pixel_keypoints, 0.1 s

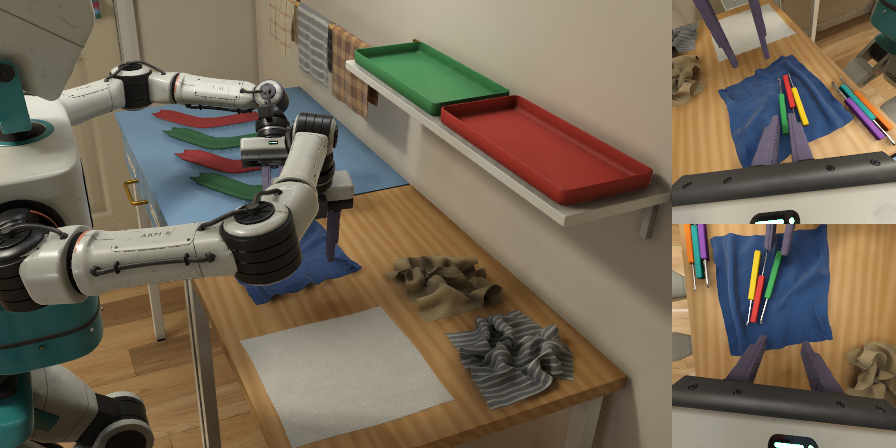R -46 55 1335, -5 75 66, 97 -11 20, 60. L -116 -8 1476, 6 96 -26, -100 4 -7, 16. Base. Camera 1554, 0 -87 -50

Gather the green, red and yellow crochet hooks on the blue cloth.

L439404497433492501451491502 B500500500
